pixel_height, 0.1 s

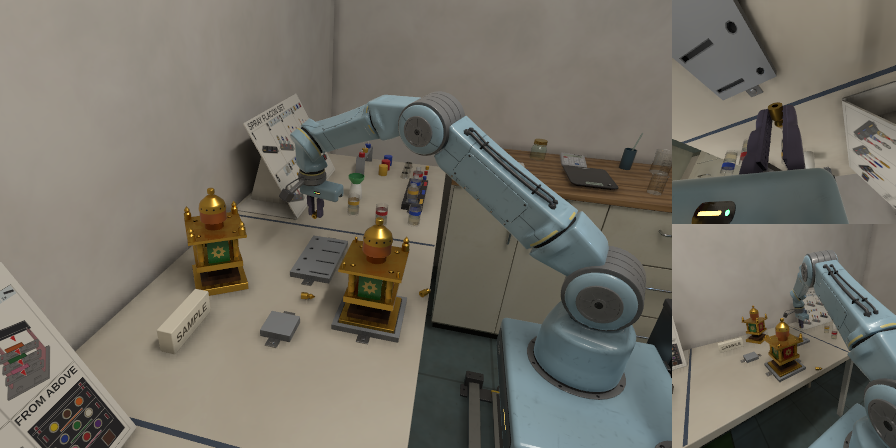R -41 509 1047, 4 99 10, -89 -1 46, 14. Base. Camera 590, 2 46 89, 100 -3 0

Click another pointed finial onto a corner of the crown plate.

R315210102516506484486 B500500500
